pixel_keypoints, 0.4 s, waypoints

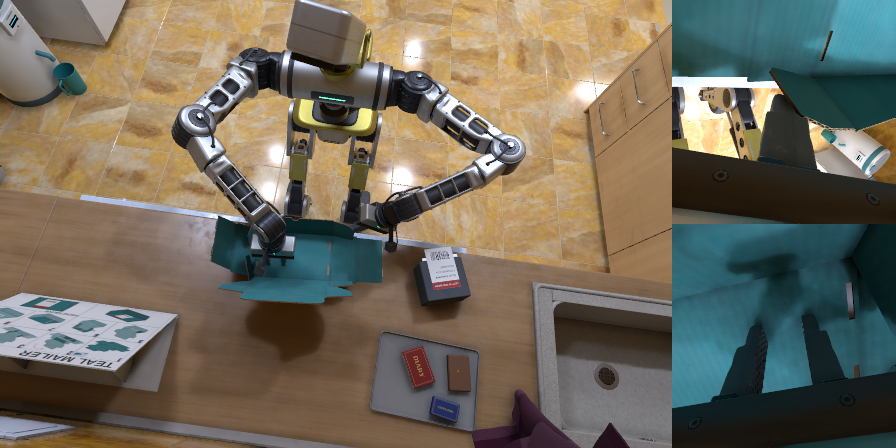R -169 105 1139, -6 47 88, -100 -7 -3, 30. L 50 14 1163, -62 26 74, -79 -26 -56, 0. Base. Camera 1120, 5 -37 -93

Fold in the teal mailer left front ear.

R436528504448555504431553504 L532515477503531483509534483 B500500500
